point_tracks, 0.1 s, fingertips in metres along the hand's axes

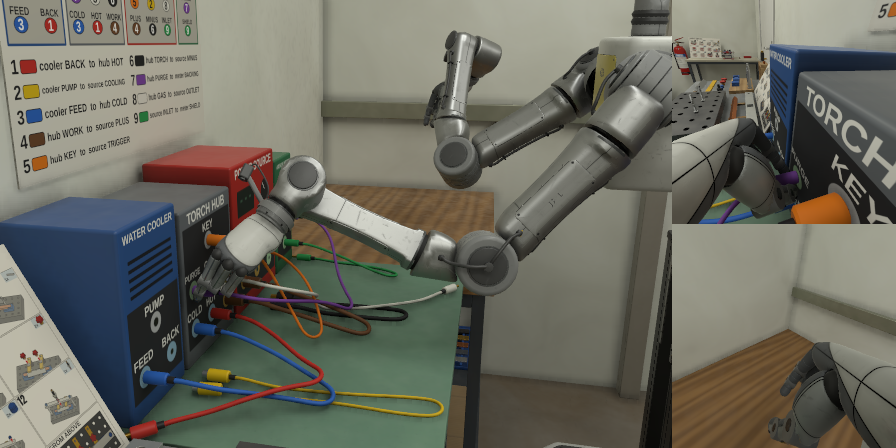R 263 -286 1831, -41 90 13, -21 -23 95, 18, tips 15 27 134, 16 75 136, 7 47 80, -11 43 71. L -209 105 1043, -57 74 36, 22 -28 93, 3, tips 17 -38 134, 17 -67 135, 7 -48 68, -11 -47 60. Base. Camera 507, 0 -96 -27
0: (447.7, 80.4, 1.816)
1: (431.5, 121.1, 1.813)
2: (426.9, 119.9, 1.849)
3 thumb: (0.015, 0.027, 0.134)
4 index: (0.016, 0.075, 0.136)
5 middle: (0.007, 0.047, 0.080)
6 ring: (-0.011, 0.043, 0.071)
10: (243.0, 233.8, 1.000)
11: (206.4, 286.3, 1.054)
12: (200.4, 291.9, 1.032)
13 thumb: (0.017, -0.038, 0.134)
14 index: (0.017, -0.067, 0.135)
15 middle: (0.007, -0.048, 0.068)
16 ring: (-0.011, -0.047, 0.060)
base: (0.000, 0.000, 0.000)

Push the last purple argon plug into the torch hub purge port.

0: (447.8, 80.4, 1.816)
1: (431.6, 121.0, 1.814)
2: (426.9, 119.9, 1.849)
4 index: (0.016, 0.076, 0.136)
10: (243.0, 233.7, 1.000)
11: (207.0, 285.7, 1.056)
12: (199.9, 292.2, 1.030)
13 thumb: (0.016, -0.033, 0.133)
14 index: (0.017, -0.070, 0.135)
15 middle: (0.007, -0.048, 0.069)
16 ring: (-0.011, -0.046, 0.062)
base: (0.000, 0.000, 0.001)
